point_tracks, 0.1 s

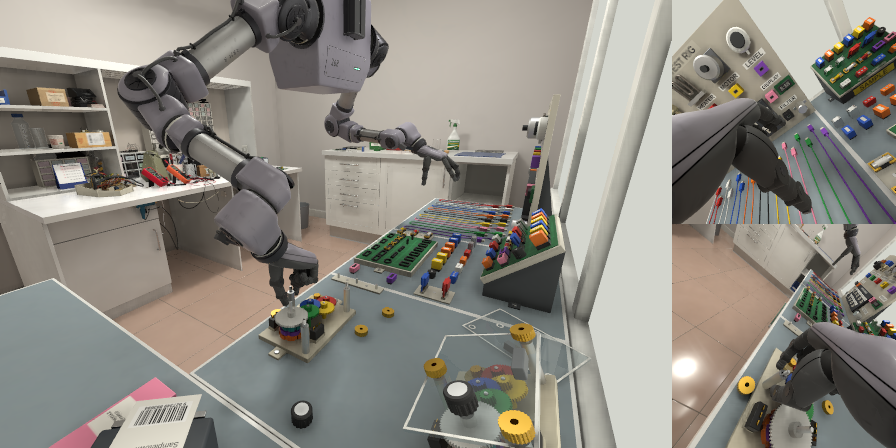R -91 146 623, 3 94 33, 54 -29 79, 12, tips 15 27 124, 22 66 126, 5 44 74, -11 40 66, -27 38 59. L 384 -163 1122, 21 96 18, -81 7 58, 96, tips 15 12 123, 26 -105 124, 5 -106 125, -16 -106 122, -40 -102 103. Base. Camera 391, -1 -95 -31
0: (286.4, 240.0, 0.584)
1: (285.8, 297.6, 0.611)
2: (296.1, 290.1, 0.636)
3: (0.015, 0.027, 0.124)
4: (0.022, 0.066, 0.126)
5: (0.005, 0.044, 0.074)
6: (-0.011, 0.040, 0.066)
7: (-0.027, 0.038, 0.059)
10: (433.3, 146.7, 1.100)
11: (423.0, 181.5, 1.155)
12: (454.5, 176.7, 1.088)
13: (0.015, 0.012, 0.123)
14: (0.026, -0.105, 0.124)
15: (0.005, -0.106, 0.125)
16: (-0.016, -0.106, 0.122)
17: (-0.040, -0.102, 0.103)
base: (0.000, 0.000, 0.000)

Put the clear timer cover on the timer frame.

0: (285.9, 234.4, 0.579)
1: (285.4, 292.6, 0.606)
2: (295.7, 285.4, 0.631)
4: (0.022, 0.066, 0.125)
5: (0.005, 0.044, 0.073)
